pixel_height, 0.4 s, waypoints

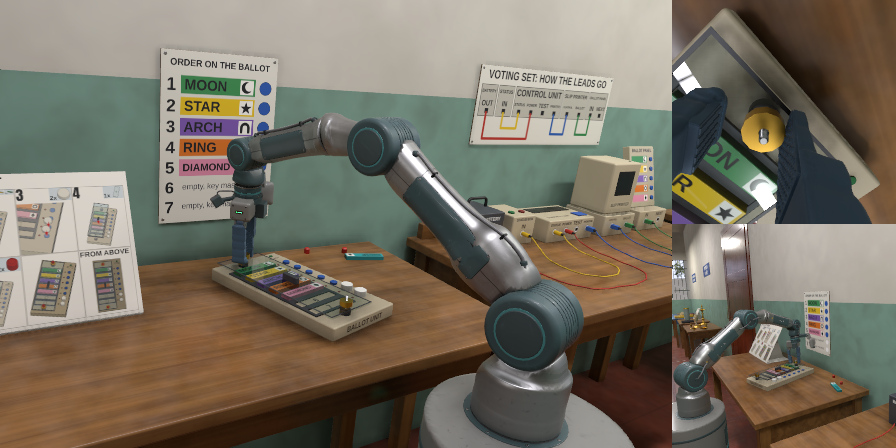R -172 486 1338, 1 100 8, 16 -9 98, 39. Base. Camera 551, 3 28 96, 100 -10 0

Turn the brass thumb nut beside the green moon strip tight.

R242251065500446500500 B500499500
